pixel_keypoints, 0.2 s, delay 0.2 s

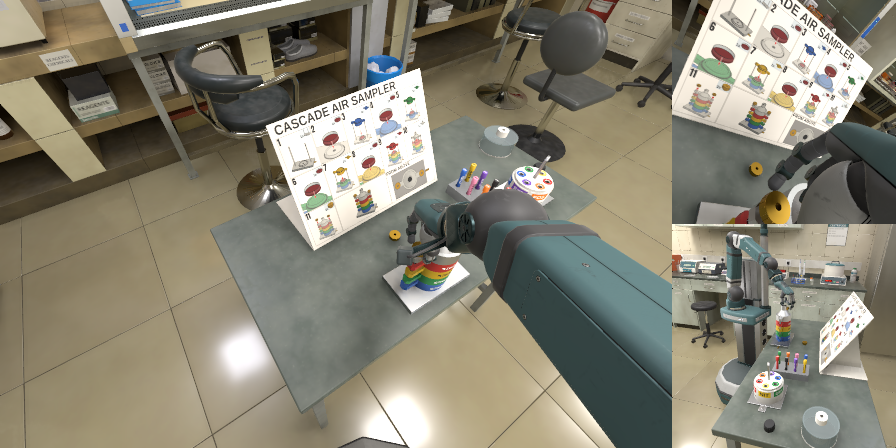R 146 41 533, 0 62 79, -2 -79 62, 14, tips 5 27 124, 25 68 125, 7 44 70. Base. Head 70 52. Camera 1422, 0 -62 -79

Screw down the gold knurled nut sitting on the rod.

R600465500583541508581527492t504520499i499479496m500500499 B500500500
